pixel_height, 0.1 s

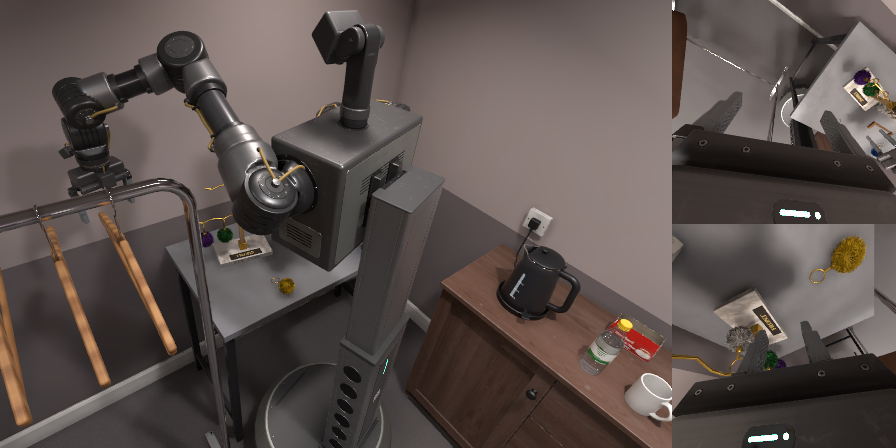R -122 870 1091, -33 93 -14, 29 -5 -96, 46. L -519 627 819, 0 100 0, 57 0 82, 110. Base. Camera 1038, 6 60 79, 99 -10 0

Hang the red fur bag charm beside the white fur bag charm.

R292227158488503495500 L107206411500500500500 B500500500
